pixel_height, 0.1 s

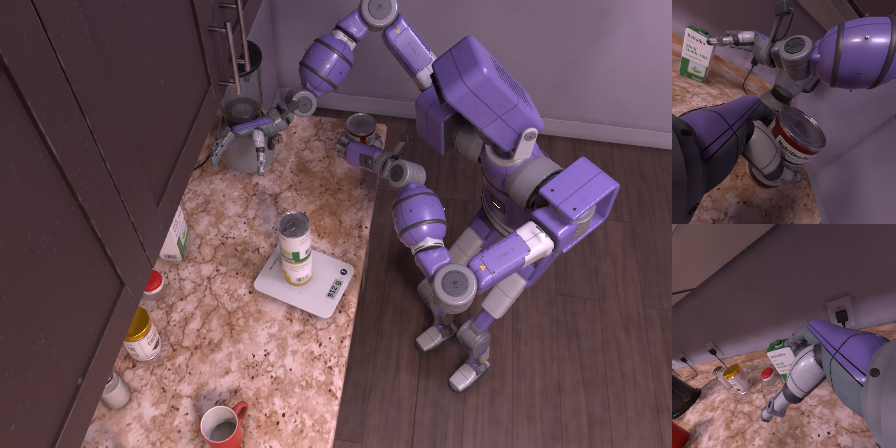R -239 1125 998, -26 49 -83, -97 -11 24, 96, tips 15 -12 123, 22 105 124, 4 106 125, -12 107 122. L 62 1159 1127, 1 39 92, 100 0 -1, 67, tips 14 -4 124, 21 -86 125, 4 -87 125, -13 -87 122. Camera 1377, 0 81 59, 100 0 0

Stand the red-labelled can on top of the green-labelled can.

R237164252t500500500i500499501m500500500r500500500 L359137259500491500485t503456491i500525497m501515498r501506500
